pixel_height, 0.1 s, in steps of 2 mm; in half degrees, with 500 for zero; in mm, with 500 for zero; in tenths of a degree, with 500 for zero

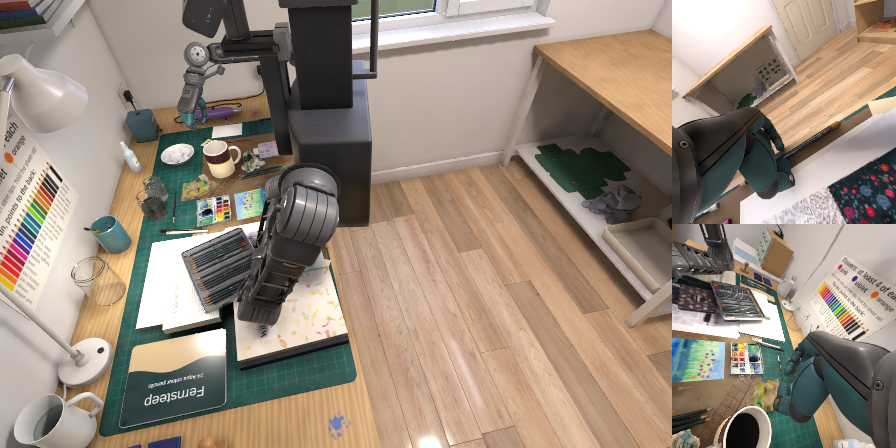R -486 689 1069, 0 100 -1, -36 -1 -93, 5, tips 17 33 106, 18 62 107, 7 43 74, -10 40 66. L -89 929 813, 0 100 -1, -98 0 -20, 5, tips 17 -32 106, 18 -62 108, 6 -43 74, -10 -40 66. Base. Camera 1678, -3 75 67, 100 5 0

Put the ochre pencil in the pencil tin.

R200127494500500500499t500500500i500500500m500500499r500500500 L321227374500500500495t500495500i500505500m500500499r500500499 B500500500
